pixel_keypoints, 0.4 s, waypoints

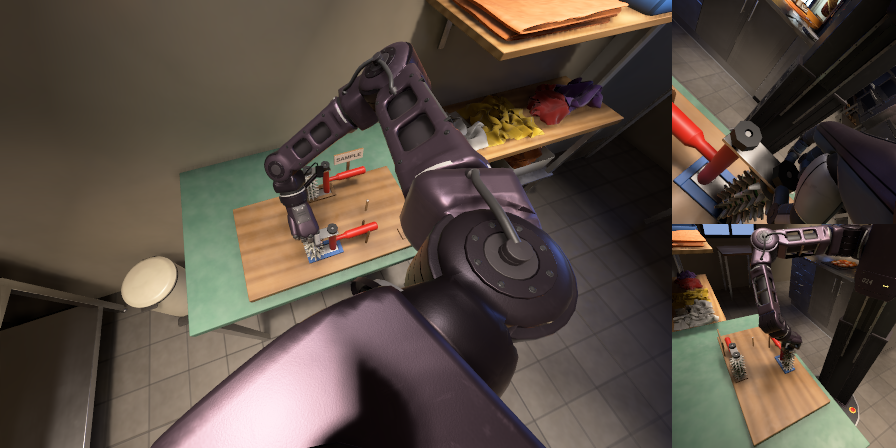R -63 32 627, 0 48 88, 39 81 -44, 11, tips 11 24 89, 15 57 91, 6 38 53, -9 36 47, -18 35 43. Base. Head -39 62. Camera 711, 0 -47 -88

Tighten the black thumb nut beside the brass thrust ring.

R469481500474512497475522503t511523487i504479488m500500500r500499500l500500500 B500500500
